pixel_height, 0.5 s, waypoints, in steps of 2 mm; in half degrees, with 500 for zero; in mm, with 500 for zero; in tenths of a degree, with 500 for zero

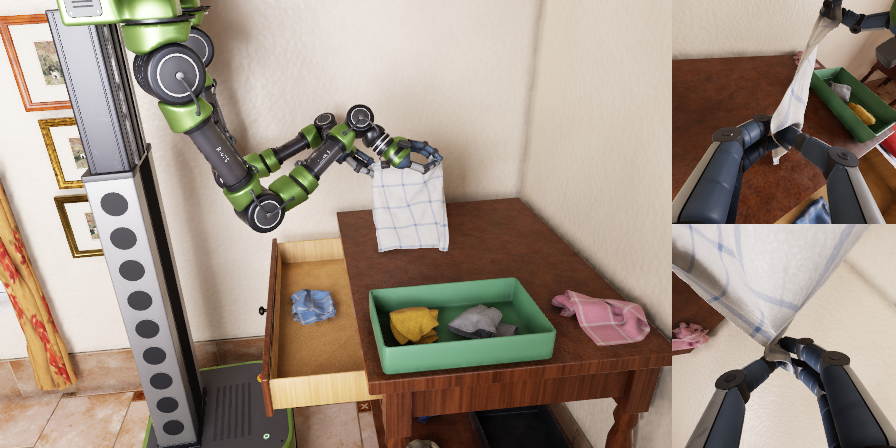R 243 453 1302, 91 33 26, 0 -62 79, 0, tips 0 -3 145, 12 4 147, -12 1 146. L 84 533 1445, 74 51 -44, -44 -13 -89, 0, tips 0 3 141, 12 -4 144, -12 -5 143. Base. Camera 1542, -2 43 90, 100 5 0

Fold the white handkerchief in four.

R433163539492487509500t500531479i500474485m500477486 L365170511506490513500t500480486i500518490m500515492 B500500500
